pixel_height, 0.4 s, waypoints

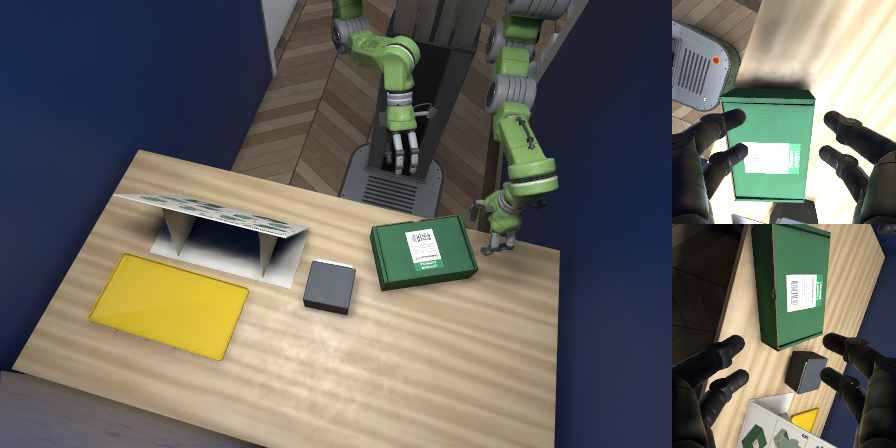R 180 874 591, 10 79 -61, 12 -62 -78, 70, tips 19 -43 145, 18 43 145, -18 43 145, -18 -43 145. L 381 902 414, 0 100 0, 16 0 -99, 70, tips 19 43 145, 18 -43 146, -18 -43 146, -18 43 145. Base. Camera 1101, 2 90 43, 100 -2 0

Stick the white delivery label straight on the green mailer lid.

done
